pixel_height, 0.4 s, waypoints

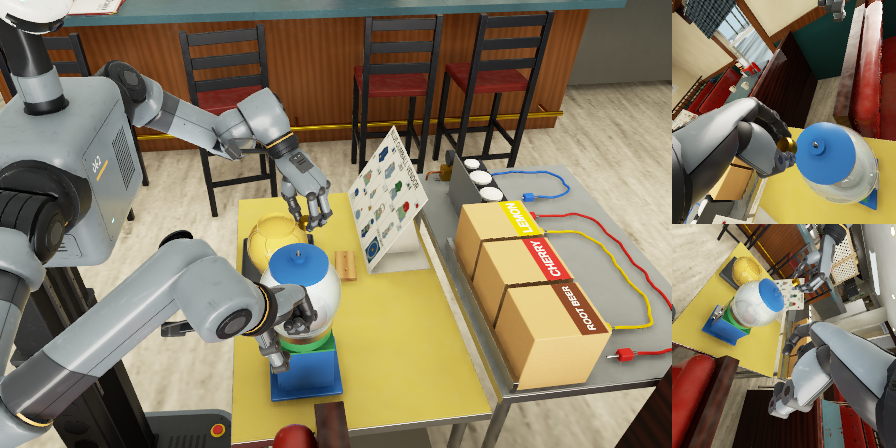R -59 608 473, 32 94 -8, 20 1 98, 27, tips 17 16 107, 27 76 109, 6 44 75, -13 40 67. L -57 626 790, 1 100 -1, -79 2 61, 19, tips 16 -30 123, 25 -65 124, 6 -66 124, -14 -43 57. Base. Camera 1077, 0 63 78, 100 -1 0

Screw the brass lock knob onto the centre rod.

R292343468500500500499t500500500i500500500m500500500r500500500 L295229449500500501485t506469487i499518493m500517493r500500500 B500500500
